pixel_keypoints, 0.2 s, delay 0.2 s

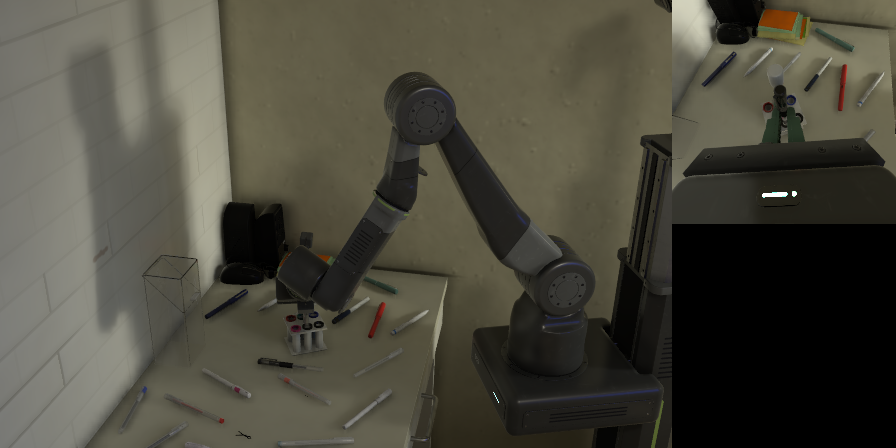R -62 158 1662, -1 32 95, 100 -5 3, 8. Base. Camera 977, -1 -90 -43

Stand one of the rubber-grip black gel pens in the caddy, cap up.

R469616511465636510474635510 B500500500
